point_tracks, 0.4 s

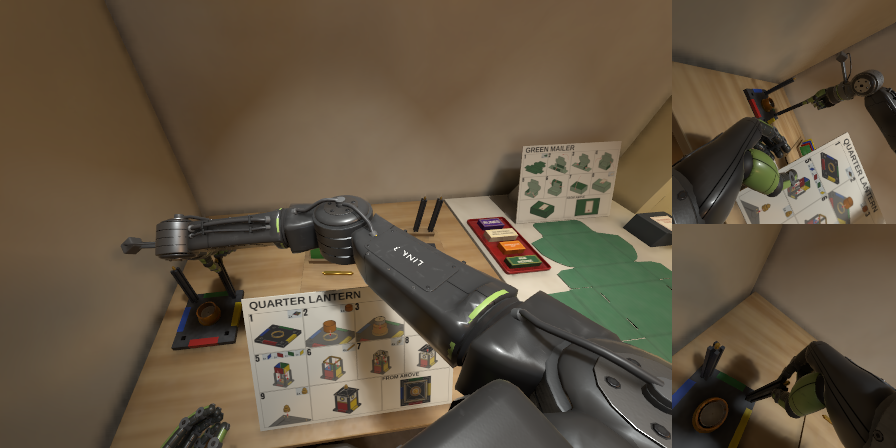R -301 103 650, 0 74 67, -9 -67 74, 2, tips 16 34 123, 16 57 125, 6 45 63, -10 43 56, -22 42 51. L -202 332 423, 62 -58 53, 74 21 -63, 26, tips 15 -27 124, 21 -67 125, 4 -67 126, -12 -68 122, -27 -70 109. Base. Camera 681, 0 -75 -66
0: (201.6, 229.2, 0.570)
1: (216.9, 266.4, 0.642)
2: (219.0, 259.5, 0.659)
3: (0.016, 0.034, 0.123)
4: (0.016, 0.057, 0.125)
5: (0.006, 0.045, 0.063)
6: (-0.010, 0.043, 0.056)
7: (-0.022, 0.042, 0.051)
10: (140.6, 505.6, 0.359)
11: (220.3, 431.4, 0.408)
12: (208.2, 412.0, 0.437)
13: (0.015, -0.027, 0.124)
14: (0.021, -0.067, 0.125)
15: (0.004, -0.067, 0.126)
16: (-0.012, -0.068, 0.122)
17: (-0.027, -0.070, 0.109)
base: (0.000, 0.000, 0.000)

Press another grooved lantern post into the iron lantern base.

0: (202.9, 231.7, 0.575)
1: (217.9, 267.9, 0.649)
2: (219.8, 261.8, 0.664)
3: (0.021, 0.066, 0.108)
4: (0.023, 0.026, 0.108)
6: (-0.011, 0.043, 0.056)
7: (-0.021, 0.042, 0.051)
10: (140.7, 505.2, 0.360)
11: (220.3, 431.1, 0.409)
12: (208.3, 411.8, 0.438)
14: (0.021, -0.067, 0.126)
16: (-0.012, -0.067, 0.122)
